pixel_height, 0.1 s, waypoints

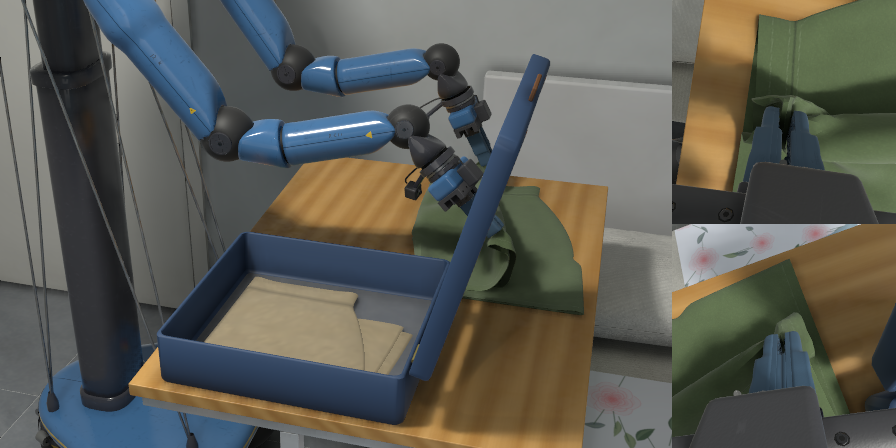R 262 762 1466, 65 69 -32, -44 0 -90, 4. L 310 805 1862, 45 88 -13, -28 0 -96, 10. Base. Camera 886, 0 46 89, 100 1 0

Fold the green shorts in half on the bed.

R504239101500500500502 L491163067500498500496 B500500500
